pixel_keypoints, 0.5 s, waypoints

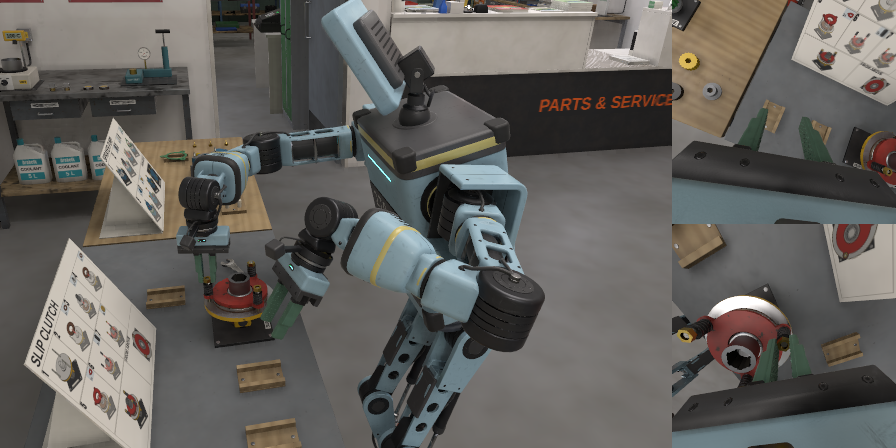R -298 121 1345, -2 90 44, -100 1 -6, 16. L -108 172 1008, -48 86 17, -44 -41 80, 45. Base. Camera 855, 2 -90 -44

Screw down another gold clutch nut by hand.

R367508500373580491369572510 L470559501431631501444661501 B501500500
